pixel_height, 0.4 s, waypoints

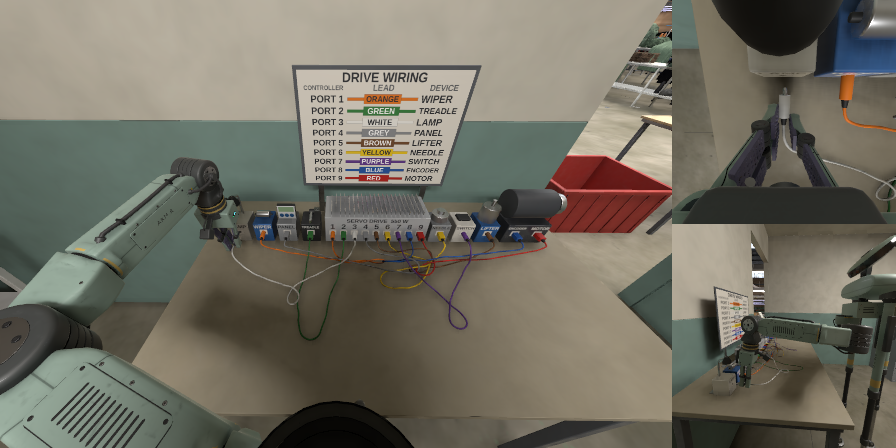R -303 488 501, 0 99 16, 100 0 -1, 12. Base. Head 0 40. Camera 541, 0 64 77, 100 0 0

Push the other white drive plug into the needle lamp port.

R233241051500500500488 B500500500 E498500
